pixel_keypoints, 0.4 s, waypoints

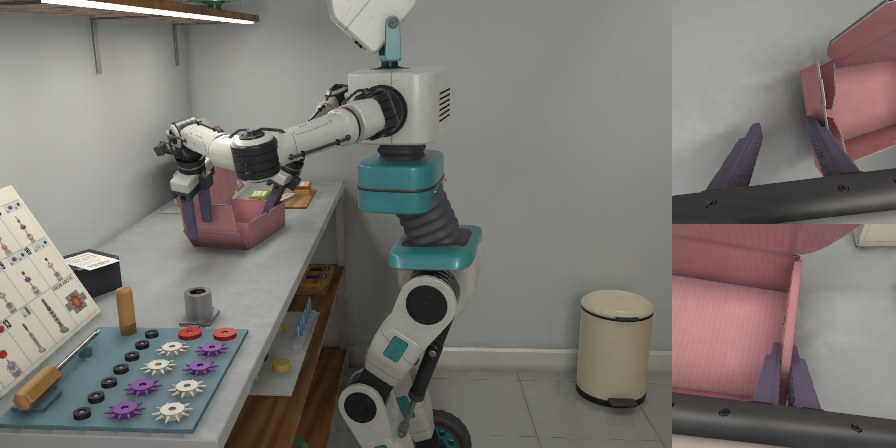R -208 -18 2013, -43 82 37, 31 -26 92, 9. L -335 4 1683, -1 80 59, 31 -56 76, 61. Base. Camera 512, -3 -97 -25

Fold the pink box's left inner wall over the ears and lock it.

R444438499427491500430488496 L376427530382473529365499526
